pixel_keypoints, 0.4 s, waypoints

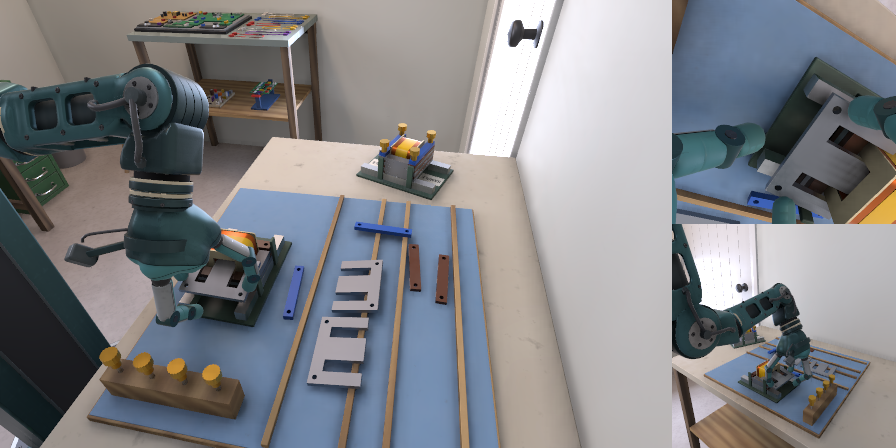R -171 92 507, 6 69 72, 21 -71 67, 74, tips 0 -23 147, 49 28 152, -49 28 153. Base. Camera 455, -3 -77 -64

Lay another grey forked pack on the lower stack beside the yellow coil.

R338504511357636521383562499t500500500i466481492m535480492
